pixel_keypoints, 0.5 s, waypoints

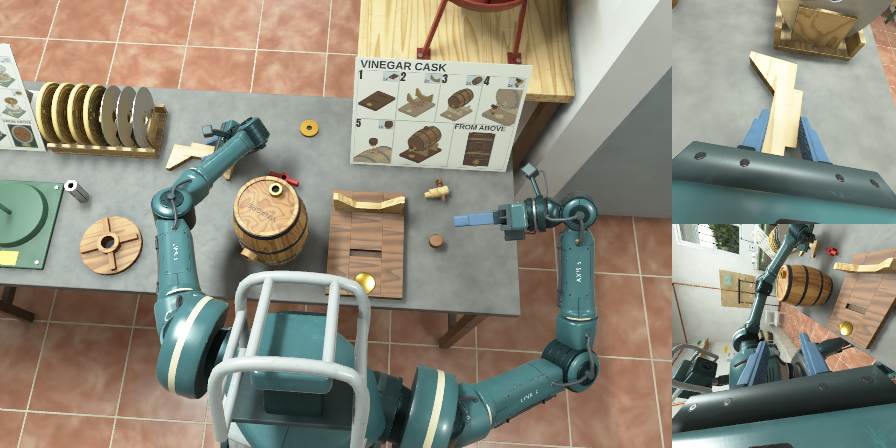R 245 -7 1096, -93 9 35, 34 -4 94, 43. L -344 -195 1527, -69 13 71, 19 -92 35, 39. Base. Camera 1377, 0 -36 -93

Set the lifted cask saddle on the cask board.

R665493532600502531605501530 L399355449380359456372382456 B500500500
